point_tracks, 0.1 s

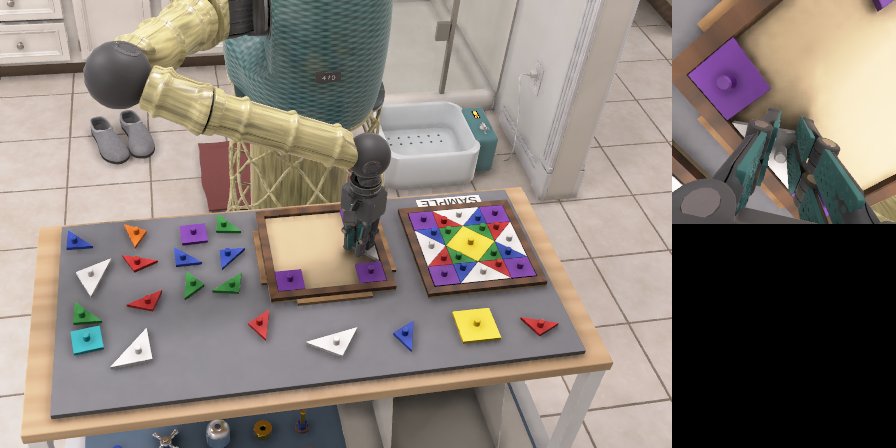R 49 36 1774, -6 73 68, -75 -48 45, 19. Base. Camera 2124, 6 -73 -68
0: (362.8, 197.6, 1.692)
1: (365.3, 245.0, 1.765)
2: (351.2, 235.9, 1.783)
base: (0.000, 0.000, 0.000)

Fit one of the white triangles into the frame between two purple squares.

0: (363.0, 195.8, 1.689)
1: (366.8, 244.3, 1.760)
2: (349.8, 233.4, 1.781)
